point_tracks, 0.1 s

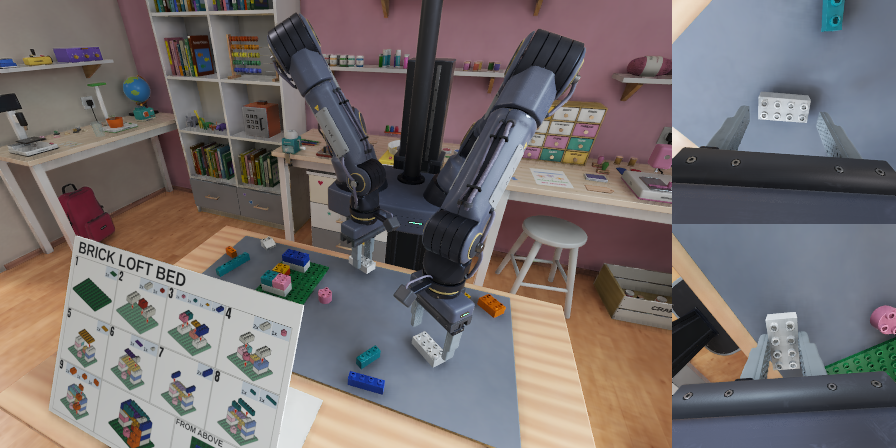R 67 90 831, 1 86 51, -73 35 -58, 30. L 181 211 624, 1 86 51, -45 -45 77, 77. Base. Camera 557, 0 -86 -51
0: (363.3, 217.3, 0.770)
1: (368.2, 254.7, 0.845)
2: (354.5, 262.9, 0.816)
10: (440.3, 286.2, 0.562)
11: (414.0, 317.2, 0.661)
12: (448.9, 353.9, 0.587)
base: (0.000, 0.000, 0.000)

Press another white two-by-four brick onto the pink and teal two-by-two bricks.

0: (351.1, 212.5, 0.752)
1: (353.0, 253.3, 0.819)
2: (347.5, 256.9, 0.807)
10: (440.0, 286.1, 0.563)
11: (413.8, 317.0, 0.661)
12: (448.6, 353.7, 0.587)
